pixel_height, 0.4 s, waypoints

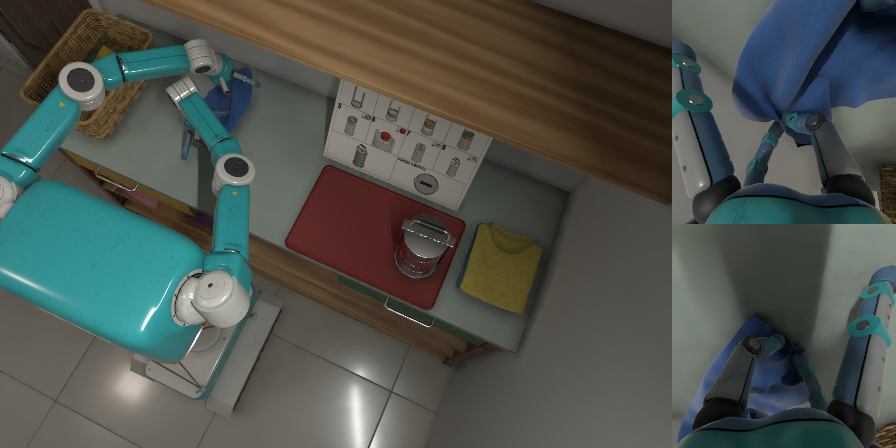R -391 1317 761, 4 100 -1, -79 4 61, 19, tips 0 -8 123, 95 0 109, 0 24 123, -95 0 109. L -322 1262 939, 17 90 40, -37 44 -82, 0, tips 0 6 122, 96 0 108, 0 -8 122, -96 0 109. Base. Camera 1330, 0 94 34, 100 0 0

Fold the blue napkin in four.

R207136011499500499491t500500500i501500498m500489502r499500498 L230074068500500500499t500496498i500500500m500506497r500500500
